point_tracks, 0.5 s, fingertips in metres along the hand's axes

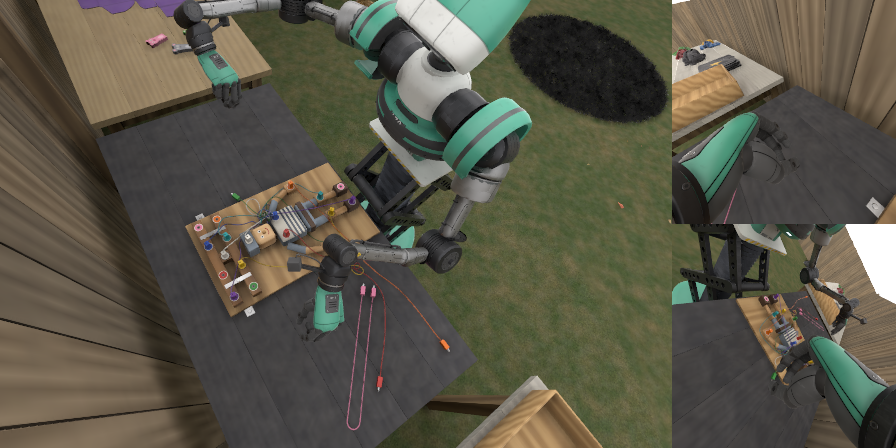R -315 -353 942, -23 60 77, 83 54 -17, 11, tips 22 31 124, 21 63 126, 5 50 120, -9 33 67, -20 34 60. L -75 244 769, -51 52 69, -26 -85 45, 8, tips 22 -31 125, 21 -64 125, 5 -45 116, -9 -33 67, -20 -34 60. Base. Camera 928, 12 -46 -88
0: (225.2, 60.7, 0.849)
1: (222.5, 98.8, 0.944)
2: (230.7, 103.8, 0.939)
3 thumb: (0.022, 0.031, 0.124)
4 index: (0.021, 0.063, 0.126)
5 middle: (0.005, 0.050, 0.120)
6 ring: (-0.009, 0.033, 0.067)
7 little: (-0.020, 0.034, 0.060)
10: (328.1, 309.1, 0.686)
11: (301.9, 320.1, 0.775)
12: (304.5, 332.0, 0.762)
13 thumb: (0.022, -0.031, 0.125)
14 index: (0.021, -0.064, 0.125)
15 middle: (0.005, -0.045, 0.116)
16 ring: (-0.009, -0.033, 0.067)
17 little: (-0.020, -0.034, 0.060)
base: (0.000, 0.000, 0.000)

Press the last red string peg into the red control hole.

0: (225.2, 60.8, 0.849)
1: (222.4, 98.8, 0.944)
2: (230.7, 103.9, 0.939)
7 little: (-0.019, 0.034, 0.060)
10: (389.8, 326.5, 0.718)
11: (363.4, 356.4, 0.777)
12: (374.1, 362.4, 0.774)
13 thumb: (0.021, -0.031, 0.124)
14 index: (0.021, -0.063, 0.125)
16 ring: (-0.009, -0.033, 0.068)
17 little: (-0.019, -0.035, 0.060)
